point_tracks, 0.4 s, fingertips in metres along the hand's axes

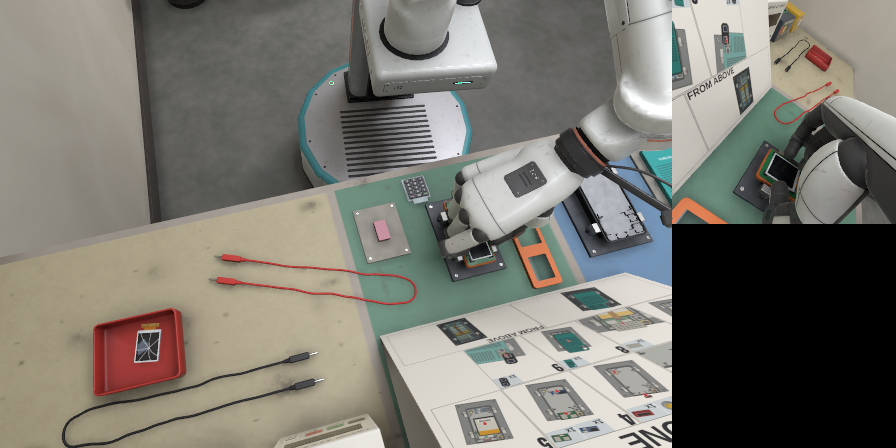R 225 35 608, -1 43 90, -95 28 -14, 20, tips 24 38 154, 25 96 156, 9 62 102, -14 57 90, -30 55 80. Camera 605, 1 -35 -94
0: (505.8, 210.4, 0.499)
1: (485.6, 241.1, 0.611)
2: (463.4, 248.2, 0.605)
3 thumb: (0.024, 0.038, 0.154)
4 index: (0.025, 0.096, 0.156)
5 middle: (0.009, 0.062, 0.102)
6 ring: (-0.014, 0.057, 0.090)
7 little: (-0.030, 0.055, 0.080)

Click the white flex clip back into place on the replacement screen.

0: (517.5, 184.2, 0.484)
1: (493.8, 221.0, 0.595)
2: (472.5, 227.3, 0.590)
3 thumb: (0.024, 0.040, 0.154)
4 index: (0.025, 0.094, 0.156)
5 middle: (0.009, 0.062, 0.105)
6 ring: (-0.014, 0.057, 0.093)
7 little: (-0.030, 0.055, 0.084)
